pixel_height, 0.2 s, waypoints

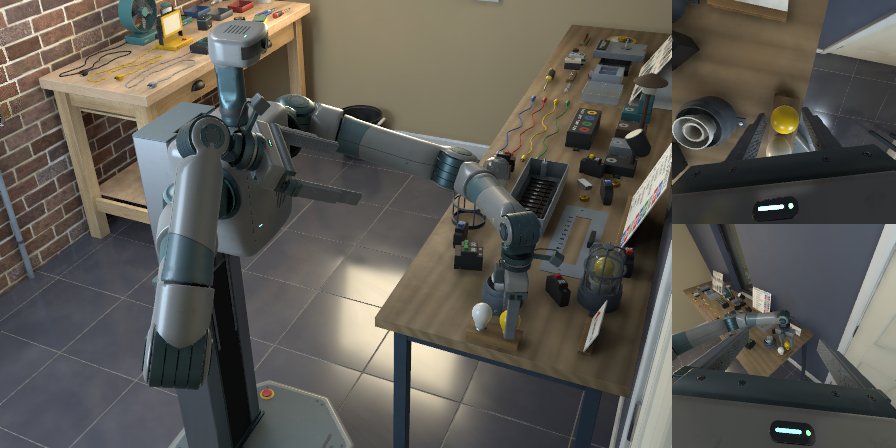R -14 598 1123, 83 43 35, 27 23 -93, 128. L 359 1097 1289, 0 100 0, -13 0 -99, 67. Base. Camera 1155, -2 53 85, 100 4 0

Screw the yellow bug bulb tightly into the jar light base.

R340171556500500500500 L508322057500500500473 B500500500
